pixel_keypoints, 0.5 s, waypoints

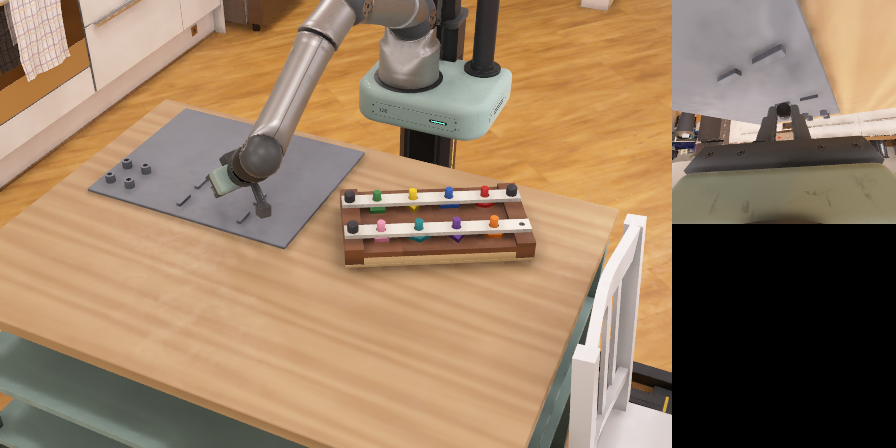R -227 -76 1820, -41 21 89, -79 39 -46, 19. Camera 1098, -1 -80 -60

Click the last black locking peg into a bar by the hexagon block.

R442351457435389458427397463
